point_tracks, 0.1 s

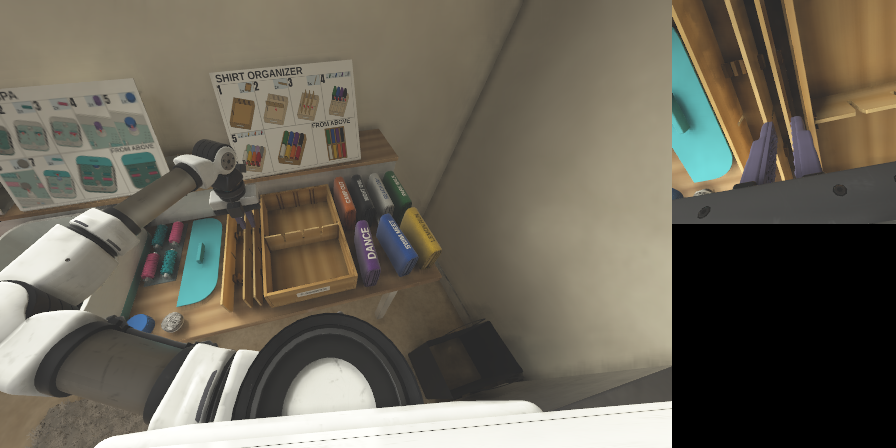R -255 -2 649, 0 62 78, 97 -18 15, 16. Base. Camera 642, 0 -62 -78
0: (232.0, 192.1, 0.555)
1: (240.6, 223.5, 0.646)
2: (253.3, 221.2, 0.651)
base: (0.000, 0.000, 0.000)

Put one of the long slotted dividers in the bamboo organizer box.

0: (232.9, 193.7, 0.559)
1: (241.2, 224.7, 0.650)
2: (253.9, 222.4, 0.656)
